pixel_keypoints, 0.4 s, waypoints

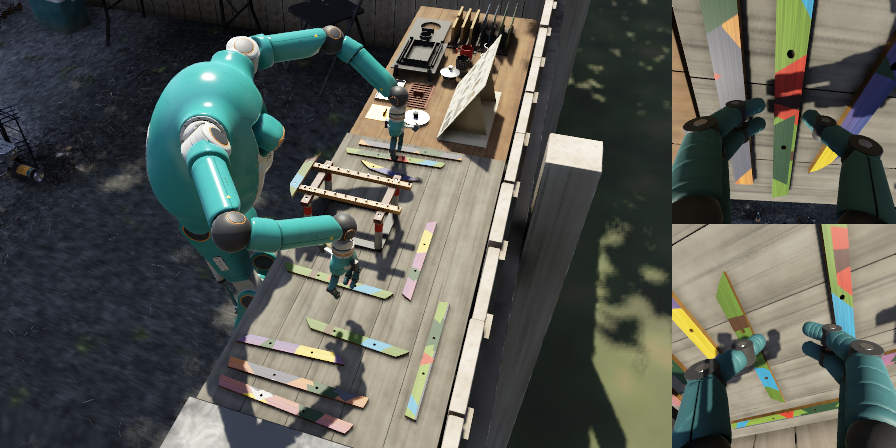R 20 180 1719, 1 73 68, 61 -55 58, 38, tips 0 -28 145, 12 27 146, -12 27 147. L 219 -269 2285, 2 73 69, -28 66 -70, 38, tips 0 28 146, 12 -27 146, -12 -27 147. Base. Camera 2134, -2 -73 -69

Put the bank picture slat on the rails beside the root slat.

R516605478512661477521634483t500499500i500500500m500500500 L559350500t500500500i500500500m500500500 B500500500
